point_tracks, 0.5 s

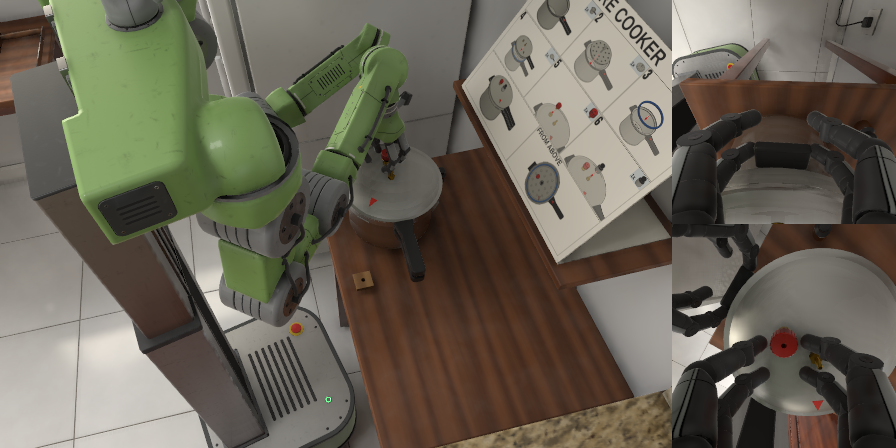R 103 -148 1240, 5 57 82, 76 52 -40, 31, tips 18 -23 146, 18 24 147, -18 23 147, -18 -23 147. L 101 -197 1362, 10 76 65, 97 -21 9, 43, tips 18 30 147, 18 -30 147, -18 -35 147, -18 34 147. Base. Camera 1911, -5 -57 -82
0: (381.5, 118.4, 1.141)
1: (371.7, 151.7, 1.250)
2: (389.7, 162.4, 1.230)
3: (0.018, -0.023, 0.146)
4: (0.018, 0.024, 0.147)
5: (-0.018, 0.023, 0.147)
6: (-0.018, -0.023, 0.147)
10: (373.1, 99.3, 1.284)
11: (388.3, 140.6, 1.365)
12: (363.5, 145.5, 1.359)
13: (0.018, 0.030, 0.147)
14: (0.018, -0.030, 0.147)
15: (-0.018, -0.035, 0.147)
16: (-0.018, 0.034, 0.147)
base: (0.000, 0.000, 0.000)

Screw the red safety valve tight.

0: (381.4, 118.0, 1.142)
1: (373.7, 152.5, 1.249)
2: (387.3, 160.9, 1.233)
3: (0.018, -0.019, 0.147)
4: (0.018, 0.019, 0.147)
5: (-0.018, 0.014, 0.147)
6: (-0.018, -0.013, 0.147)
10: (373.1, 99.3, 1.284)
11: (388.4, 140.6, 1.364)
12: (363.4, 145.6, 1.359)
14: (0.018, -0.030, 0.146)
15: (-0.018, 0.006, 0.132)
16: (-0.018, -0.006, 0.132)
